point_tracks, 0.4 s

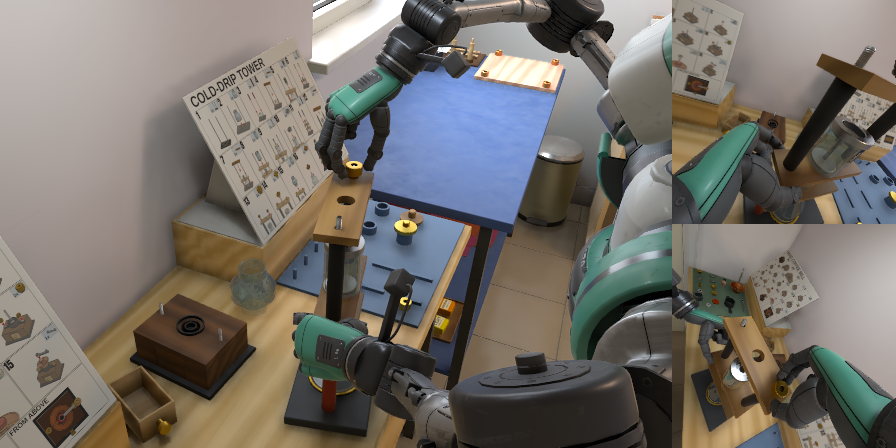R 26 -85 867, -5 83 56, -92 18 -34, 29, tips 15 25 124, 24 69 125, 6 69 125, -10 40 65, -22 40 58. L -7 136 848, 11 -1 99, 99 13 -11, 35, tips 15 -12 124, 15 -78 125, 6 -45 62, -10 -43 56, -22 -42 51. Base. Camera 1565, 4 -83 -55
0: (359.3, 83.8, 0.800)
1: (368.9, 161.3, 0.876)
2: (337.8, 166.4, 0.859)
3: (0.015, 0.025, 0.124)
4: (0.024, 0.069, 0.125)
5: (0.006, 0.069, 0.125)
6: (-0.010, 0.040, 0.065)
7: (-0.022, 0.040, 0.058)
10: (318.8, 338.0, 0.729)
11: (349.7, 323.4, 0.845)
12: (311.1, 317.8, 0.851)
13: (0.015, -0.012, 0.124)
14: (0.015, -0.078, 0.125)
15: (0.006, -0.045, 0.062)
16: (-0.010, -0.043, 0.056)
17: (-0.022, -0.042, 0.051)
base: (0.000, 0.000, 0.000)

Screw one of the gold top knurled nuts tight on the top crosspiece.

0: (357.6, 84.0, 0.801)
1: (357.7, 157.1, 0.887)
2: (345.7, 171.8, 0.848)
4: (0.024, 0.068, 0.125)
5: (0.006, 0.068, 0.125)
7: (-0.021, 0.040, 0.058)
10: (318.6, 338.3, 0.729)
11: (344.2, 322.9, 0.846)
12: (316.4, 318.9, 0.850)
13: (0.016, -0.045, 0.117)
14: (0.018, -0.046, 0.117)
